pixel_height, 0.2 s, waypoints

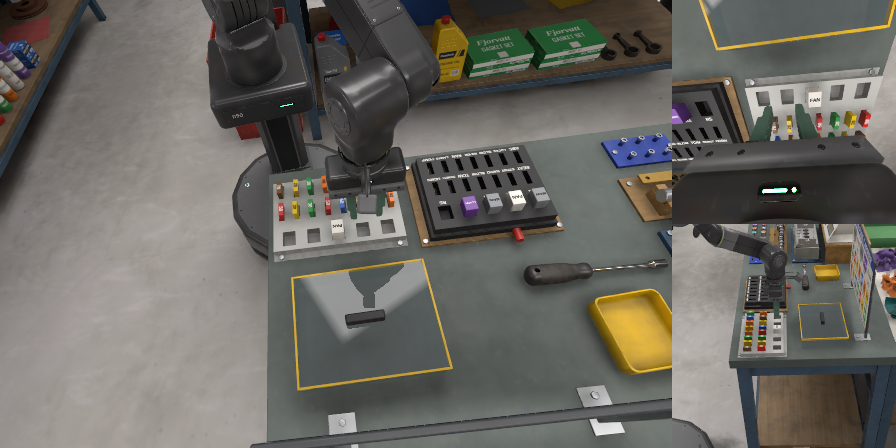R 6 505 329, 0 100 0, -100 0 -9, 32. Base. Camera 588, -8 86 51, 100 9 0

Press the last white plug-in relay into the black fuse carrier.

R343213075500500501500 B500500500
